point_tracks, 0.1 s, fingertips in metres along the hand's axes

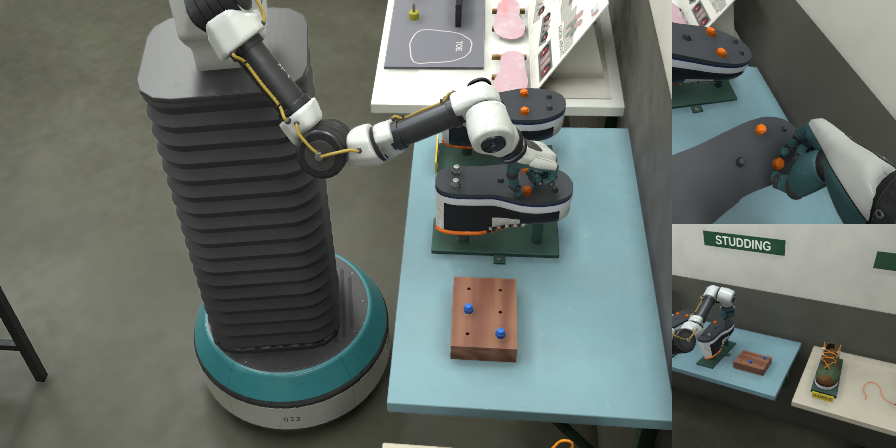R 369 -71 1676, 8 71 70, 90 -35 25, 14, tips 15 26 124, 15 67 125, 7 43 73, -10 40 66, -21 39 59. Base. Camera 1338, -8 -71 -70
0: (531.6, 137.3, 1.593)
1: (519.1, 188.9, 1.672)
2: (534.3, 182.9, 1.681)
3 thumb: (0.015, 0.026, 0.124)
4 index: (0.015, 0.067, 0.125)
5 middle: (0.007, 0.043, 0.073)
6 ring: (-0.010, 0.040, 0.066)
7 little: (-0.021, 0.039, 0.059)
base: (0.000, 0.000, 0.000)

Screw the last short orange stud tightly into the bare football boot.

0: (532.0, 137.4, 1.593)
1: (519.9, 188.8, 1.673)
2: (534.2, 183.2, 1.681)
3 thumb: (0.015, 0.028, 0.124)
4 index: (0.015, 0.065, 0.125)
5 middle: (0.007, 0.043, 0.074)
